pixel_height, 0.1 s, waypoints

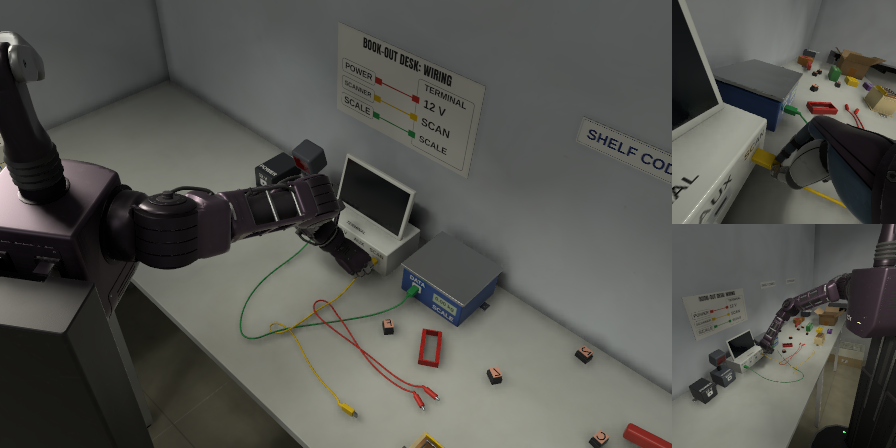R 88 1094 1040, 33 88 33, 71 0 -71, 0, tips 12 31 104, 14 47 106, 5 37 58, -8 34 51, -18 33 47. Base. Camera 1139, 1 68 74, 100 -1 0

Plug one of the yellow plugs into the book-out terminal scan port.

R365266045500499500501t501502500i500495499m500500500r500500501l500500500 B499500500
